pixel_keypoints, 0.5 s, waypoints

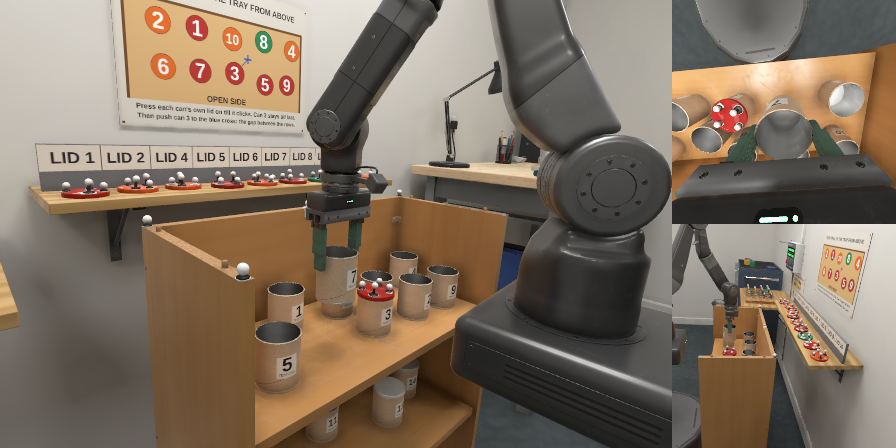R 2 62 687, -4 97 22, -72 12 -68, 70. Base. Camera 390, 4 -97 -22

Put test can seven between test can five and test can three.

R502460490515555486481568492 B500500500
